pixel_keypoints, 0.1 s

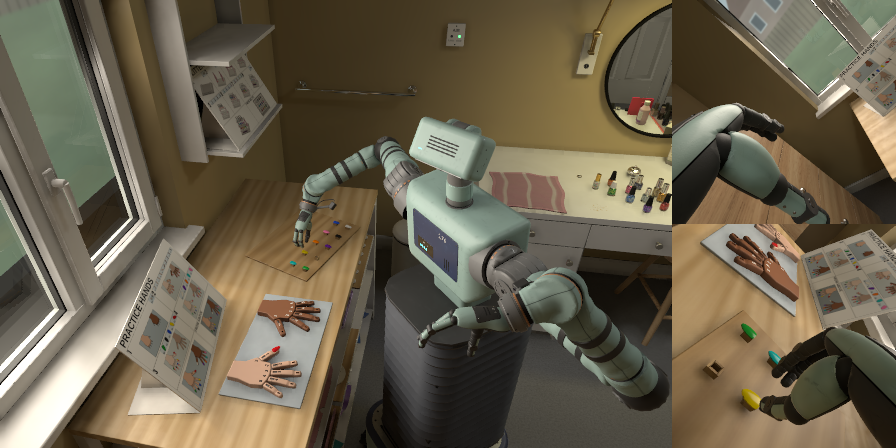R -115 66 1793, 1 84 55, -53 47 -71, 21, tips 12 22 105, 18 56 106, 3 55 105. L 194 212 870, -39 76 51, 92 30 26, 81, tips 13 10 103, 18 -89 104, 3 -90 105. Base. Camera 1930, -3 -82 -58

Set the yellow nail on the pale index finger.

R466486502471523504463533500t501497500i500503500m500504500 L647609500t500500500i500500500 B500500500
